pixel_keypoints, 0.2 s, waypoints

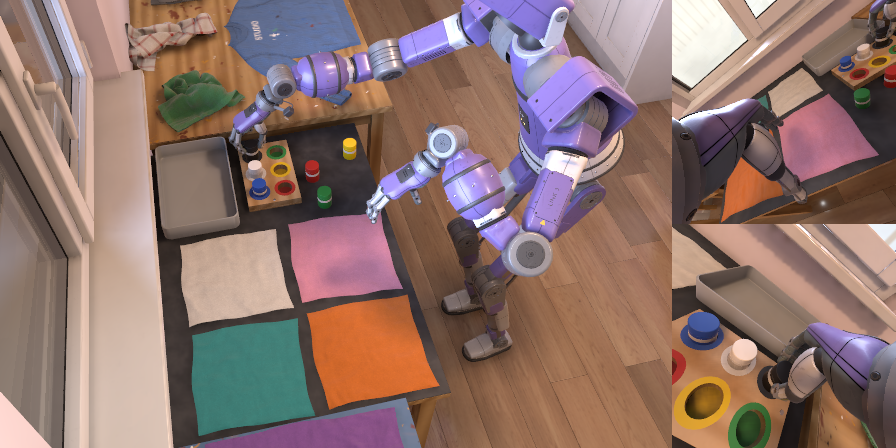R -238 -219 1898, 0 63 78, -96 22 -17, 33, tips 15 23 124, 23 70 125, 6 72 125, -10 42 57. L 138 -43 1585, 1 63 78, 96 -22 17, 96, tips 15 12 123, 21 -106 124, 4 -106 125, -12 -107 122. Base. Camera 1392, -1 -63 -78

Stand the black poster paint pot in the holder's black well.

R410338503422383502409387503t500506499i500497500m500498499r500499501 L560419500
